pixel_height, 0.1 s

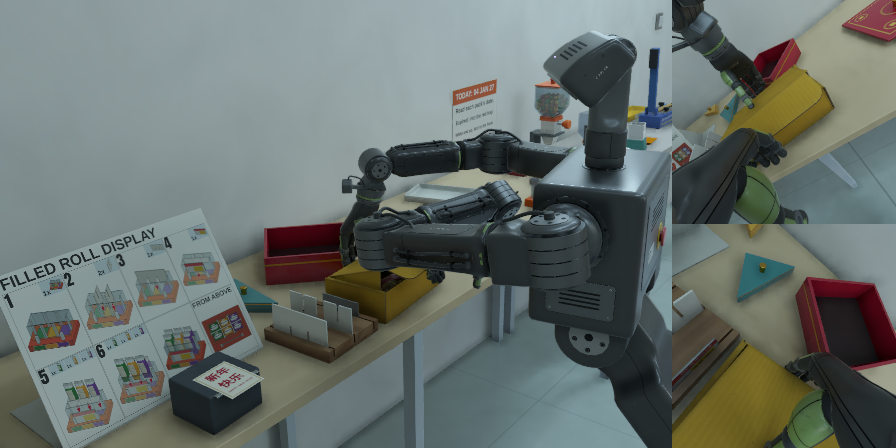R 39 644 1543, 30 90 -33, -75 43 50, 96, tips 15 -12 123, 21 107 124, 4 108 125, -12 107 121, -28 103 103. L 232 647 1418, 3 100 0, 80 -2 -60, 69, tips 15 -4 124, 21 -89 126, 4 -86 126, -12 -90 121, -27 -92 108. Base. Camera 740, -2 34 94, 100 5 0

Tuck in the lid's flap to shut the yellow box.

R365257098495498493500t500500500i500498501m500498501r500499500l500501499 L451280085500500500502t500500500i500500500m500496500r500500500l500499500 B500500500
